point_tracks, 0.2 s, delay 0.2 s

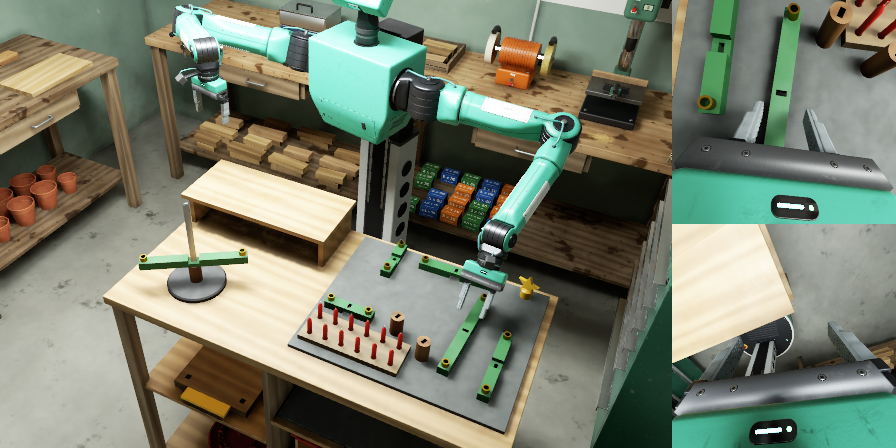R -386 -345 2027, -2 78 62, -77 -41 49, 110. L 359 226 1722, -32 94 11, -86 -34 39, 53. Base. Camera 1319, 2 -78 -62
0: (207.4, 76.9, 1.952)
1: (225.6, 119.3, 1.995)
2: (197.4, 105.6, 2.059)
10: (486.5, 266.2, 1.710)
11: (457.9, 303.1, 1.736)
12: (483.6, 313.8, 1.708)
base: (0.000, 0.000, 0.000)

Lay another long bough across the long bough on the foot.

0: (207.5, 76.9, 1.952)
1: (225.7, 119.3, 1.995)
2: (197.4, 105.6, 2.059)
10: (486.0, 274.3, 1.725)
11: (457.7, 310.8, 1.752)
12: (483.1, 321.5, 1.724)
